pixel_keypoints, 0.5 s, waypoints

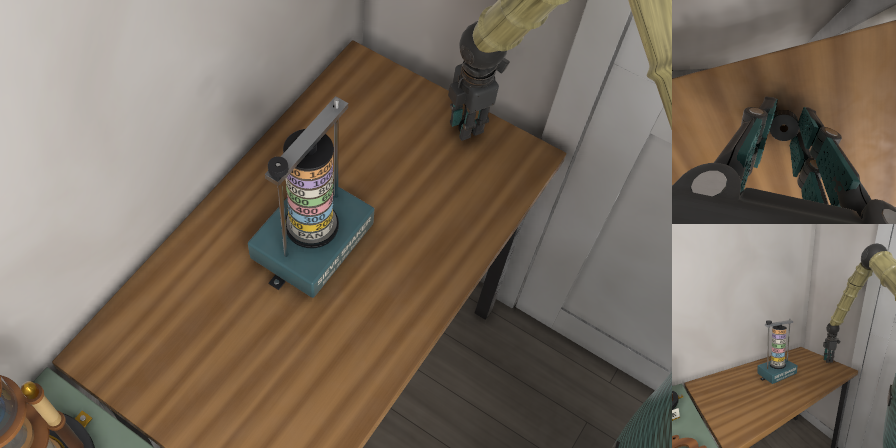R 266 -205 1791, 0 51 86, 42 78 -46, 27. Camera 1458, 0 -52 -86

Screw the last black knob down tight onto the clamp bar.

R619264449606316450619336453
